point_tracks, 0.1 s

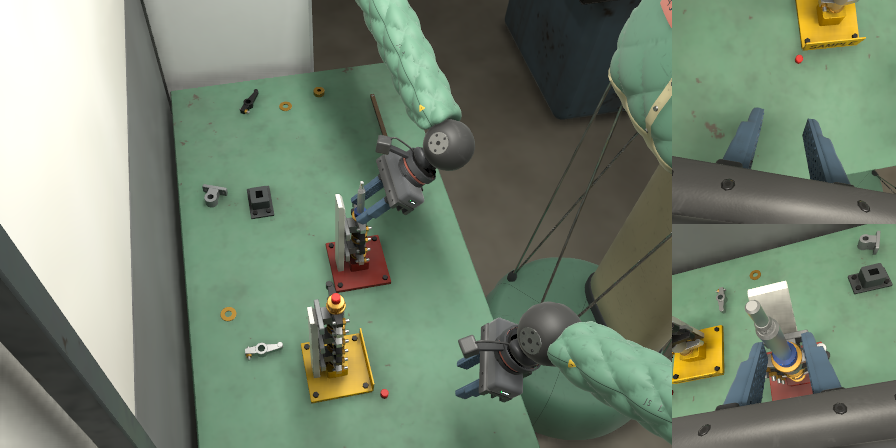R 48 -29 1274, -71 51 49, -19 -80 56, 35. L 209 248 1099, -42 47 78, 15 -81 57, 40. Base. Camera 1981, 0 -58 -82
0: (409.1, 172.5, 1.215)
1: (363.6, 219.4, 1.258)
2: (357.3, 196.2, 1.289)
10: (510.1, 353.1, 1.005)
11: (465.0, 359.6, 1.116)
12: (463.4, 394.5, 1.082)
base: (0.000, 0.000, 0.000)

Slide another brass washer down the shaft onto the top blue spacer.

0: (411.5, 171.1, 1.212)
1: (365.8, 218.1, 1.255)
2: (359.5, 194.9, 1.286)
10: (510.0, 353.2, 1.005)
11: (465.0, 359.7, 1.116)
12: (463.4, 394.6, 1.082)
